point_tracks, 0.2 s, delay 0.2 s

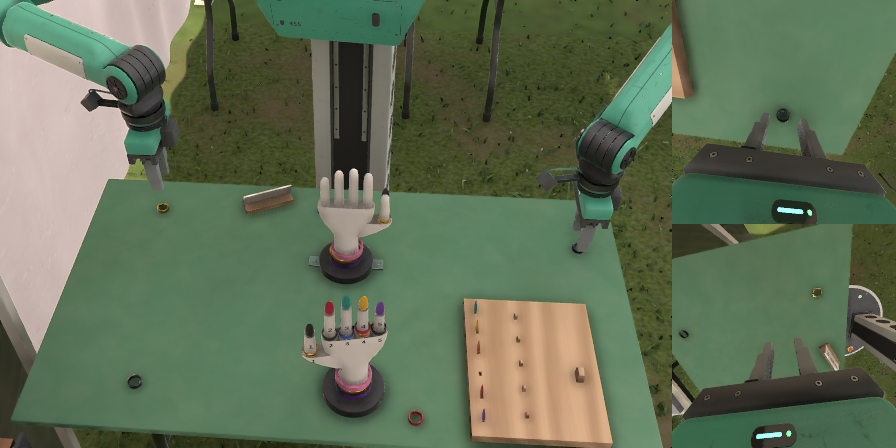R -302 -83 1366, 2 69 72, 8 -72 69, 31. L 447 20 1455, 2 70 71, 9 -71 70, 42. Base. Camera 1094, -1 -70 -71
0: (145.0, 119.2, 1.280)
1: (154.9, 184.7, 1.349)
2: (161.7, 164.6, 1.384)
10: (594.4, 185.5, 1.369)
11: (578.0, 221.7, 1.477)
12: (582.3, 246.4, 1.433)
base: (0.000, 0.000, 0.000)

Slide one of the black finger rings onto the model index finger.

0: (145.0, 119.1, 1.280)
1: (154.9, 184.6, 1.349)
2: (161.7, 164.6, 1.384)
10: (591.0, 193.7, 1.381)
11: (575.0, 229.0, 1.488)
12: (579.1, 253.8, 1.445)
